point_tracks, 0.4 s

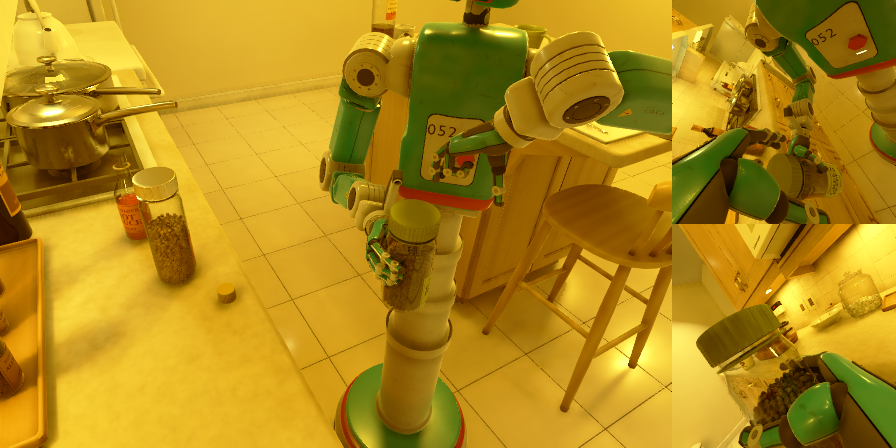R 97 47 558, 70 44 -57, -71 34 -61, 54, tips 12 -4 81, 15 63 83, 3 57 84, -8 58 81, -18 63 71. L 151 -43 512, -2 81 59, 70 42 -57, 63, tips 10 8 81, 16 -69 82, 4 -70 83, -7 -27 43, -14 -26 40. Camera 463, 2 -81 -59
0: (344.0, 219.1, 0.626)
1: (429.5, 249.2, 0.581)
2: (393.6, 272.7, 0.535)
3: (0.012, -0.004, 0.081)
4: (0.015, 0.063, 0.083)
5: (0.003, 0.057, 0.084)
6: (-0.008, 0.058, 0.081)
7: (-0.018, 0.063, 0.071)
10: (489.4, 81.1, 0.441)
11: (499.8, 199.8, 0.488)
12: (436.2, 172.3, 0.535)
13: (0.010, 0.008, 0.081)
14: (0.016, -0.069, 0.082)
15: (0.004, -0.070, 0.083)
16: (-0.007, -0.027, 0.043)
17: (-0.014, -0.026, 0.040)

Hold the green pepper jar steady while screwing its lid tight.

0: (288.8, 216.8, 0.625)
1: (346.4, 264.0, 0.550)
2: (302.2, 274.9, 0.526)
3: (0.010, 0.031, 0.078)
4: (0.013, 0.042, 0.084)
5: (0.004, 0.038, 0.079)
6: (-0.007, 0.051, 0.080)
7: (-0.018, 0.059, 0.072)
10: (490.4, 74.6, 0.438)
11: (503.8, 180.0, 0.510)
12: (431.2, 179.7, 0.509)
13: (0.011, 0.008, 0.081)
15: (0.003, -0.070, 0.083)
16: (-0.007, -0.026, 0.044)
